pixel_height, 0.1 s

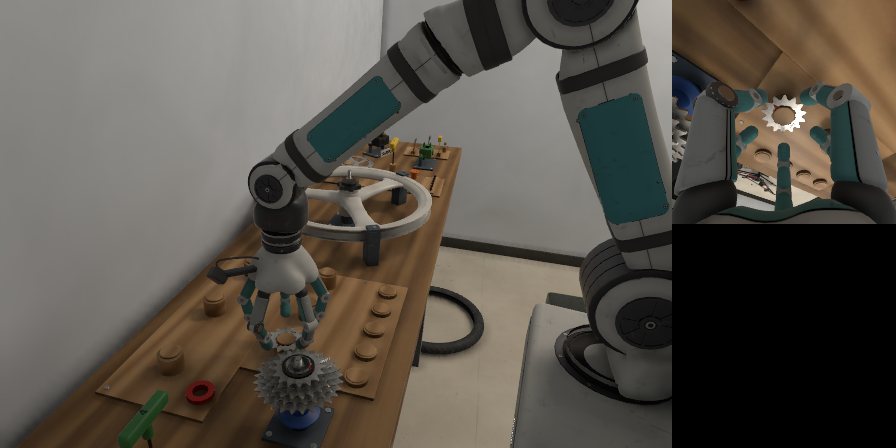R -71 496 638, 0 100 0, 53 0 85, 71, tips 0 -44 146, 41 -14 146, 26 35 146, -26 35 146, -41 -14 146. Camera 553, 1 44 90, 100 -2 0

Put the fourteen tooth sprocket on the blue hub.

R285331045500500500501t500501500i500500500m500500500r500501500l500500500
